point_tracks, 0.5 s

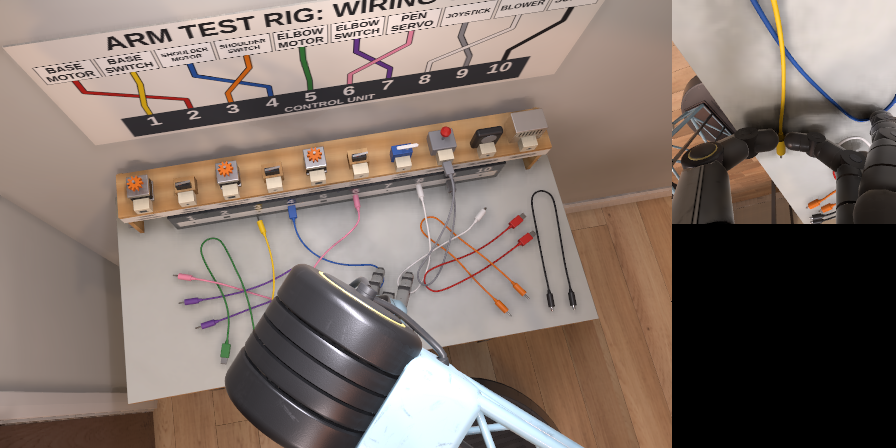R 105 218 1139, 21 22 95, 16 -97 19, 6, tips 0 -19 156, 30 114 165, 0 11 156, -30 113 166. Base. Camera 1157, 0 -30 -96
0: (378.1, 325.9, 1.024)
1: (384.8, 334.9, 1.136)
2: (386.6, 322.2, 1.141)
3: (0.000, -0.019, 0.156)
4: (0.030, 0.114, 0.165)
5: (0.000, 0.011, 0.156)
6: (-0.030, 0.113, 0.166)
base: (0.000, 0.000, 0.000)

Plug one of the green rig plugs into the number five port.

0: (378.5, 325.0, 1.014)
1: (385.5, 332.7, 1.126)
2: (386.9, 322.9, 1.130)
3: (0.000, -0.004, 0.150)
4: (0.030, 0.103, 0.173)
5: (0.000, -0.008, 0.147)
6: (-0.030, 0.098, 0.175)
